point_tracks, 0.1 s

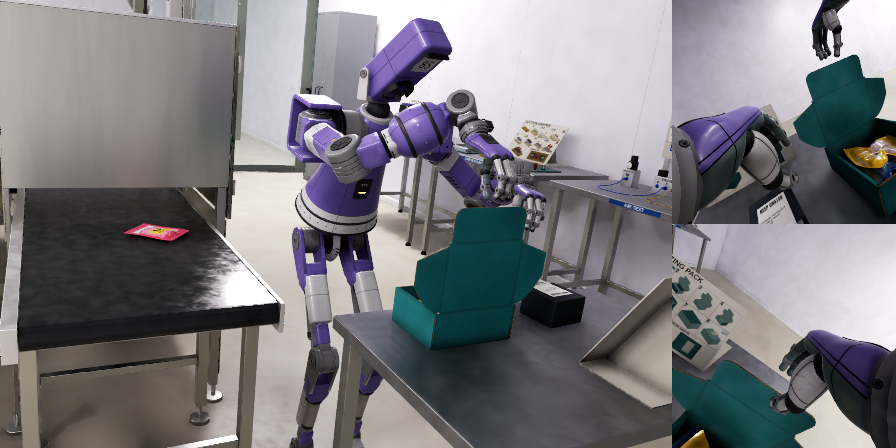R 354 -66 1332, -1 100 8, 48 7 -87, 40, tips 15 19 125, 21 74 125, 4 75 125, -13 75 122. L 498 10 1605, -21 95 -24, -30 18 94, 39, tips 15 -20 124, 24 -74 125, 6 -74 125, -10 -40 66. Base. Camera 612, 9 -96 -26
0: (497.1, 138.4, 1.323)
1: (485.9, 192.8, 1.359)
2: (505.5, 193.7, 1.306)
3: (0.015, 0.019, 0.125)
4: (0.021, 0.074, 0.125)
5: (0.004, 0.075, 0.125)
6: (-0.013, 0.075, 0.122)
10: (528.2, 184.5, 1.634)
11: (516.0, 228.5, 1.633)
12: (529.2, 224.7, 1.578)
13: (0.015, -0.020, 0.124)
14: (0.024, -0.074, 0.125)
15: (0.006, -0.074, 0.125)
16: (-0.010, -0.040, 0.066)
base: (0.000, 0.000, 0.000)

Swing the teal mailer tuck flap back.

0: (498.3, 139.3, 1.321)
1: (487.4, 193.8, 1.356)
2: (507.1, 194.5, 1.303)
3: (0.015, 0.018, 0.125)
5: (0.004, 0.075, 0.126)
10: (528.3, 184.7, 1.635)
11: (516.0, 228.7, 1.633)
12: (529.2, 224.9, 1.578)
